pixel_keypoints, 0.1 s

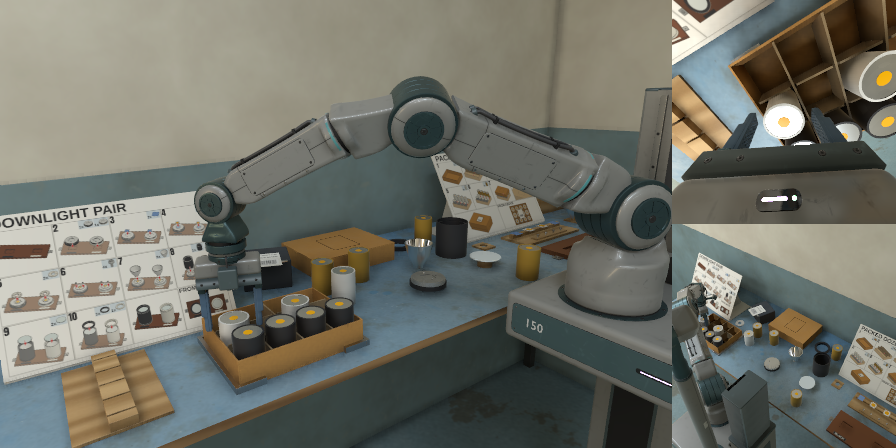R -184 174 848, 4 96 26, 98 -9 17, 78. Base. Camera 469, -3 -96 -27

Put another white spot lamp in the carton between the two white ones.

R393516495 B500500500
